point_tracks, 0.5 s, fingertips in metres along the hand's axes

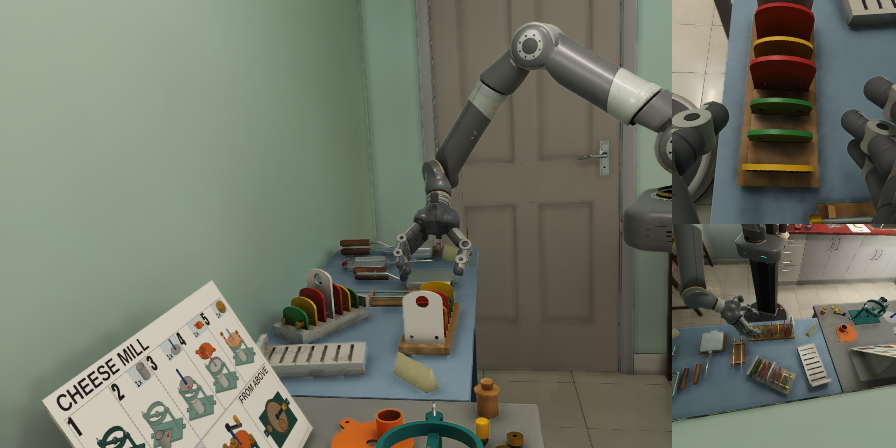R 229 101 1536, -15 82 -55, -96 1 27, 97, tips 0 -60 176, 30 73 178, 0 60 178, -30 73 178. Base. Camera 1395, -8 -98 -20
0: (435.3, 224.0, 1.601)
1: (457.1, 266.1, 1.520)
2: (407.6, 265.7, 1.552)
3 thumb: (0.000, -0.060, 0.176)
4 index: (0.030, 0.073, 0.178)
5 middle: (0.000, 0.060, 0.178)
6 ring: (-0.030, 0.073, 0.178)
base: (0.000, 0.000, 0.000)

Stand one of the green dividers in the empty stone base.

0: (436.9, 240.8, 1.610)
1: (458.1, 283.9, 1.528)
2: (409.0, 282.7, 1.561)
3 thumb: (0.000, -0.059, 0.176)
